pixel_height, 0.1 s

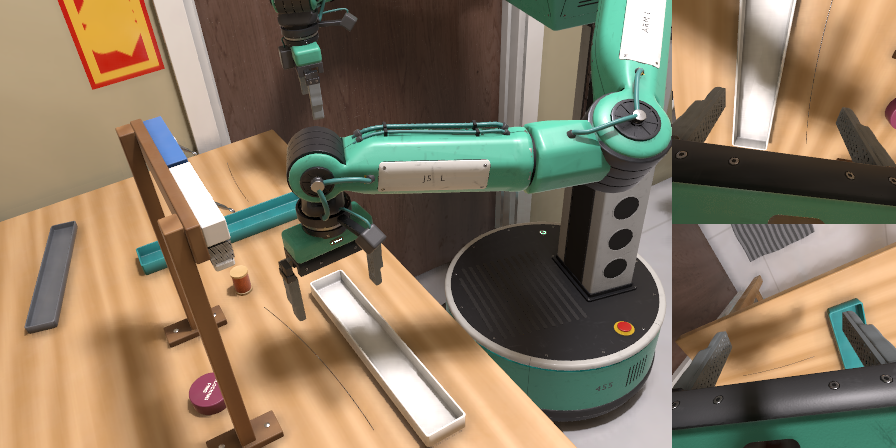R -114 526 1120, 0 100 0, 22 0 -97, 110. L -72 589 634, 0 100 0, -88 0 -48, 110. Camera 699, -8 60 80, 99 13 0

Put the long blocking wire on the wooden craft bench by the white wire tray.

done
